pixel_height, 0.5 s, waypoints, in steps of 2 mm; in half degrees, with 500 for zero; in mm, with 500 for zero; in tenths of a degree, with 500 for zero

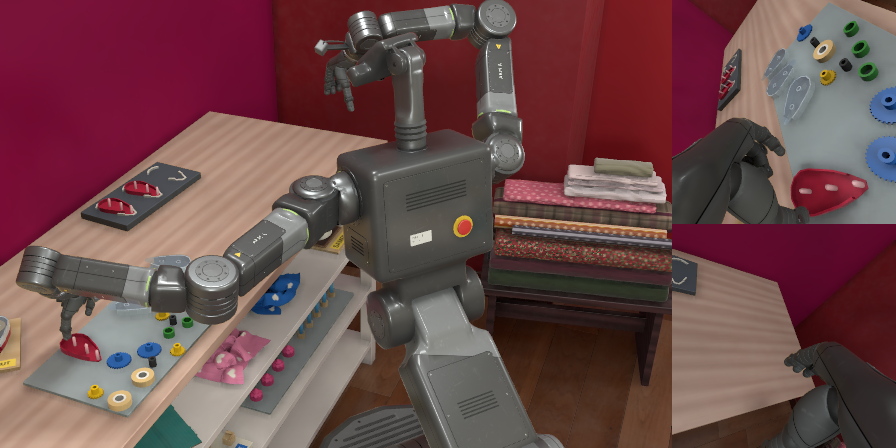R -4 842 2029, 0 100 0, -44 0 90, 96, tips 15 -12 123, 21 106 124, 4 106 125, -13 107 122, -28 104 102. L -525 1054 1421, -18 98 6, -29 1 -96, 43, tips 15 -7 124, 15 -86 125, 6 -43 74, -10 -40 66, -21 -39 59. Base. Camera 1941, -1 51 86, 100 1 0

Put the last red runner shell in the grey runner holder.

R339097549500500500500 L076328439500512502501t500500500i500500500m500500499r500501499l500500500 B500500500
